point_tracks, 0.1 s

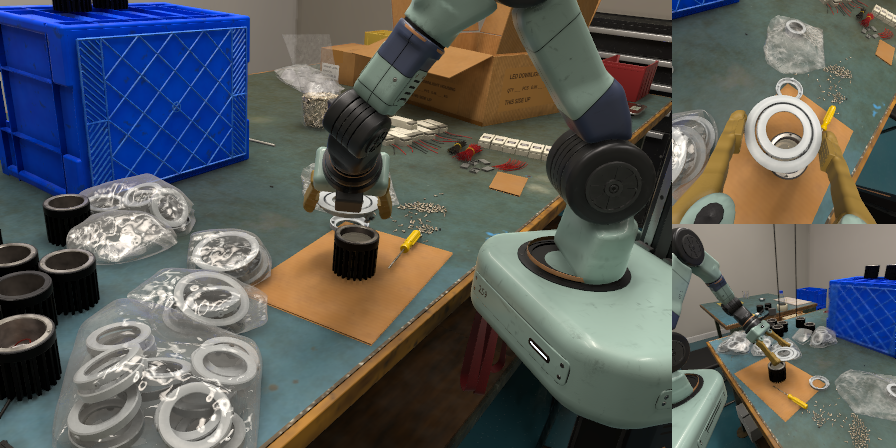R 16 -29 802, -2 32 95, 100 9 -1, 87. Camera 1169, 7 -91 -42
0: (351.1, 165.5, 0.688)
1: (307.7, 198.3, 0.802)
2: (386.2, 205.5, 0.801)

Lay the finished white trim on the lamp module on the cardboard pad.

0: (362.9, 172.0, 0.672)
1: (321.4, 205.8, 0.786)
2: (395.0, 212.6, 0.784)
